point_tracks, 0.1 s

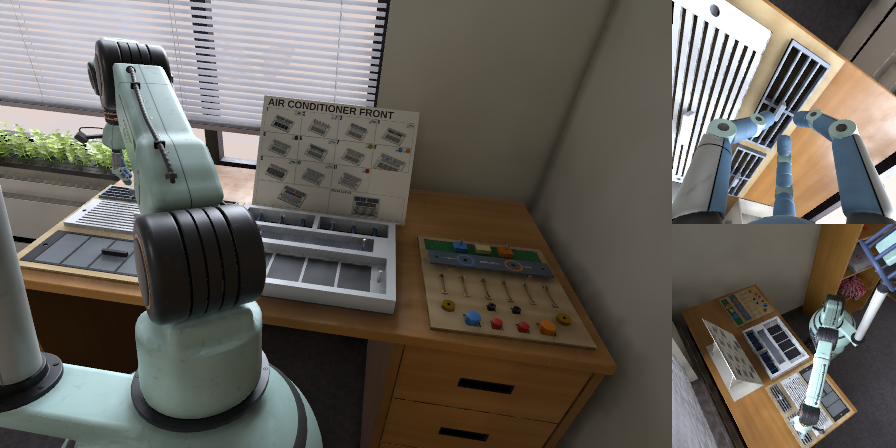R -540 -126 1036, -8 83 55, 13 -54 83, 26, tips 0 -21 147, 18 11 147, -18 11 146. Base. Camera 562, 7 -84 -54
0: (121.3, 131.8, 0.970)
1: (126.3, 179.2, 1.016)
2: (136.2, 171.5, 1.055)
3: (0.000, -0.021, 0.147)
4: (0.018, 0.011, 0.147)
5: (-0.018, 0.011, 0.146)
base: (0.000, 0.000, 0.000)

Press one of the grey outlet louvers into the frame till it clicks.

0: (121.5, 132.6, 0.971)
1: (126.5, 179.9, 1.017)
2: (136.4, 172.2, 1.056)
